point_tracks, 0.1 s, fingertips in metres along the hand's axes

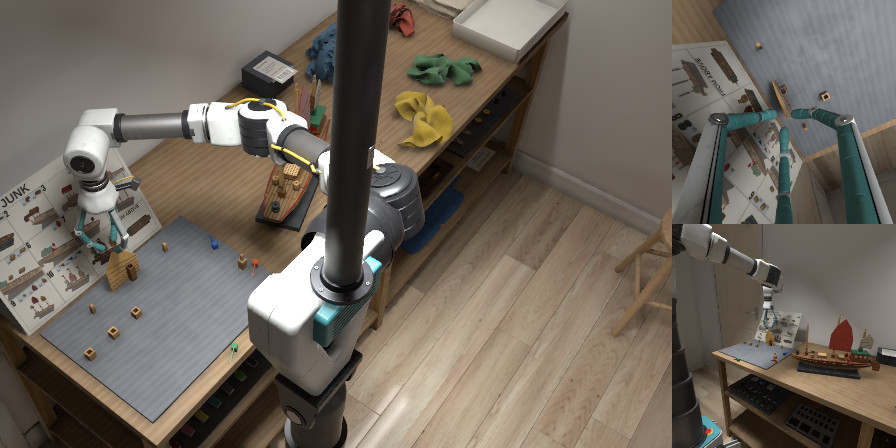R -510 46 1734, -6 65 76, -10 75 -65, 25, tips 0 -19 199, 16 10 199, -16 10 200. Base. Camera 1524, 5 -65 -76
0: (100.6, 208.3, 1.643)
1: (112.8, 235.7, 1.749)
2: (107.0, 251.2, 1.719)
3 thumb: (0.000, -0.019, 0.199)
4 index: (0.016, 0.010, 0.199)
5 middle: (-0.016, 0.010, 0.200)
base: (0.000, 0.000, 0.000)

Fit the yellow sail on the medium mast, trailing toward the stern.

0: (102.9, 216.9, 1.665)
1: (115.4, 243.4, 1.771)
2: (109.6, 258.8, 1.742)
5 middle: (-0.016, 0.010, 0.199)
